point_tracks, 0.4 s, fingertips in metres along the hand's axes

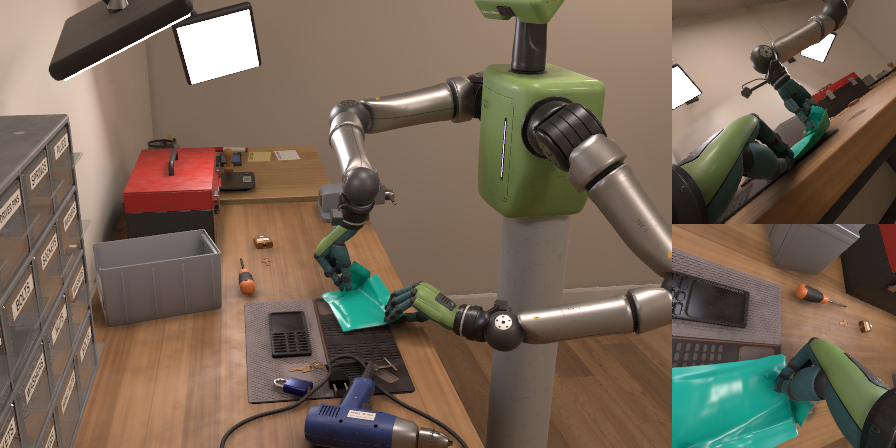R 15 127 1623, 31 92 23, -86 17 48, 0, tips 14 39 126, 17 49 125, 6 43 71, -10 41 63, -21 39 57. L 115 175 1533, -75 39 53, 49 87 6, 0, tips 13 -37 126, 21 -49 125, 5 -51 125, -13 -48 122, -28 -49 110. Camera 706, 0 -94 -34
0: (323.9, 230.9, 1.595)
1: (346.4, 283.3, 1.618)
2: (338.1, 284.6, 1.628)
3 thumb: (0.014, 0.039, 0.126)
4 index: (0.017, 0.049, 0.125)
5 middle: (0.006, 0.043, 0.071)
6 ring: (-0.010, 0.041, 0.063)
7 little: (-0.021, 0.039, 0.057)
10: (444.2, 291.5, 1.469)
11: (396.1, 316.6, 1.534)
12: (391.2, 307.8, 1.533)
13 thumb: (0.013, -0.037, 0.126)
14 index: (0.021, -0.049, 0.125)
15 middle: (0.005, -0.051, 0.125)
16 ring: (-0.013, -0.048, 0.122)
17 little: (-0.028, -0.049, 0.110)

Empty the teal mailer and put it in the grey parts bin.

0: (321.6, 230.6, 1.595)
1: (344.0, 282.9, 1.619)
2: (335.7, 284.2, 1.628)
3 thumb: (0.018, 0.072, 0.112)
4 index: (0.023, 0.022, 0.110)
5 middle: (0.007, 0.043, 0.066)
6 ring: (-0.010, 0.041, 0.059)
7 little: (-0.021, 0.040, 0.053)
10: (444.2, 291.6, 1.469)
11: (396.1, 316.8, 1.534)
12: (391.2, 308.0, 1.533)
13 thumb: (0.019, -0.076, 0.107)
14 index: (0.019, -0.031, 0.117)
15 middle: (0.005, -0.043, 0.121)
16 ring: (-0.013, -0.047, 0.122)
17 little: (-0.028, -0.049, 0.109)
